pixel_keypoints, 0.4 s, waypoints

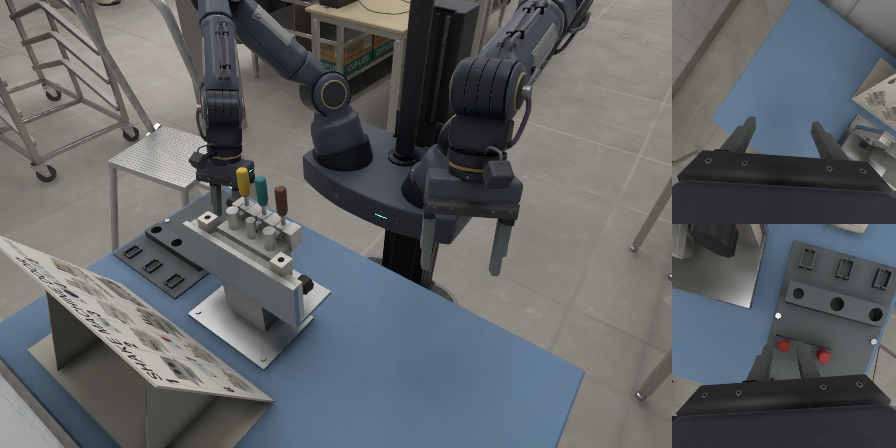R -234 -23 991, -7 89 45, -96 -19 22, 34. L 166 51 617, -4 93 37, -99 -8 9, 80. Base. Camera 710, 0 -75 -66

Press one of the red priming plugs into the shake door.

R392422521404502520383495520 L636426500 B500500500
